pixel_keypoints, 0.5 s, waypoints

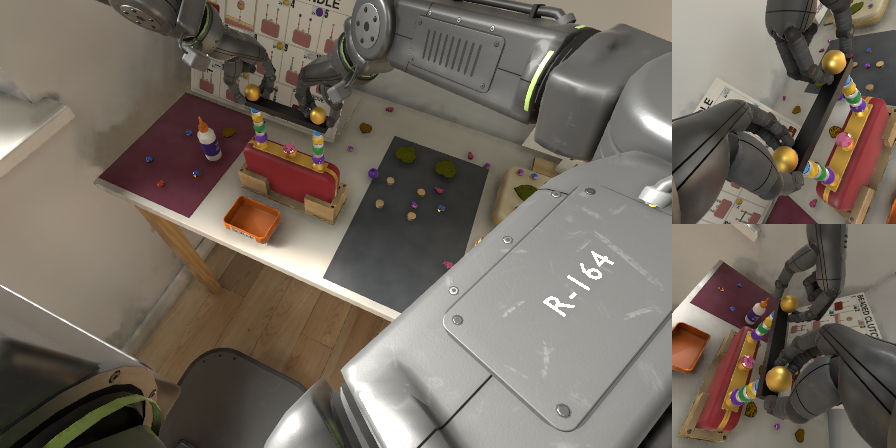R -24 -173 549, -2 51 86, -75 -58 32, 27, tips 12 20 104, 20 60 105, 4 59 105, -8 34 48, -18 35 43. L -137 -214 568, -7 51 86, -80 49 -35, 27, tips 11 -20 104, 20 -60 105, 5 -59 104, -8 -35 48, -18 -35 43. Base. Camera 644, 4 -50 -87

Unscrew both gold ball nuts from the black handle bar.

R483230497481355487485321508t500498500i500502500m501503500r500499506l500498505 L403192500403297521431308482t501502500i500498500m500498500r500501506l500501505 B500500500
